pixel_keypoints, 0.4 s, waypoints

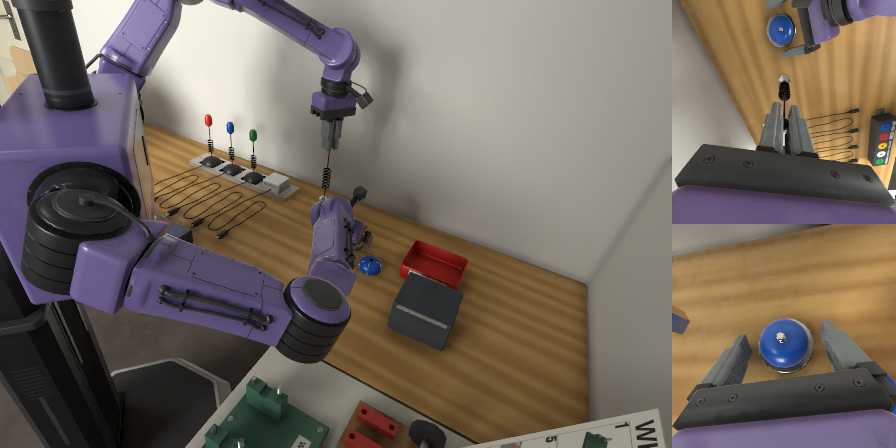R 40 30 1019, 23 22 95, 90 32 -29, 90. L -15 -194 941, -10 81 57, -81 27 -53, 10. Base. Camera 627, 11 -81 -57

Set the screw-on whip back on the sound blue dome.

R502508502494507503532528502 L498305500490380503496378497 B500500500
